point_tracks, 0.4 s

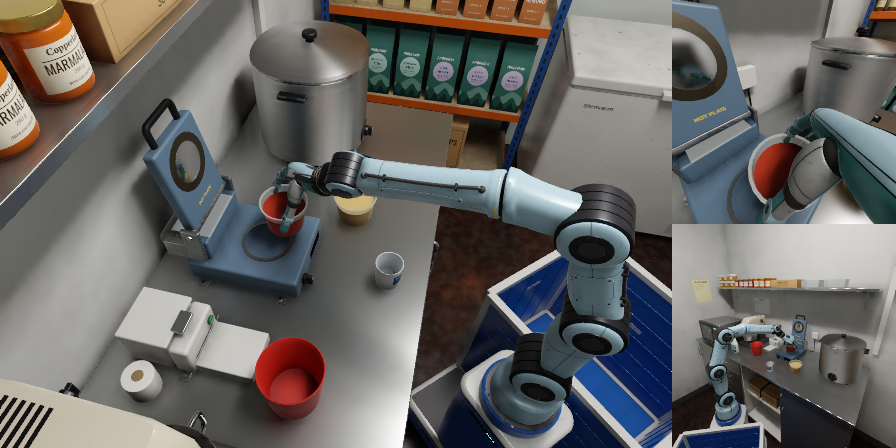R -131 -45 1125, -50 63 59, -20 -75 63, 106, tips 17 -12 147, 25 110 149, 5 112 149, -15 107 145, -33 105 130. Camera 995, 0 -65 -76
0: (303.1, 168.5, 1.054)
1: (283.4, 223.8, 1.086)
2: (276.8, 185.6, 1.165)
3: (0.017, -0.012, 0.147)
4: (0.025, 0.110, 0.149)
5: (0.005, 0.112, 0.149)
6: (-0.015, 0.107, 0.145)
7: (-0.033, 0.105, 0.130)

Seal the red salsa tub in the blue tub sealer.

0: (287.6, 177.5, 1.043)
1: (267.7, 230.8, 1.078)
2: (262.1, 196.2, 1.148)
3: (0.018, 0.021, 0.152)
4: (0.024, 0.091, 0.149)
5: (0.005, 0.097, 0.148)
6: (-0.015, 0.101, 0.145)
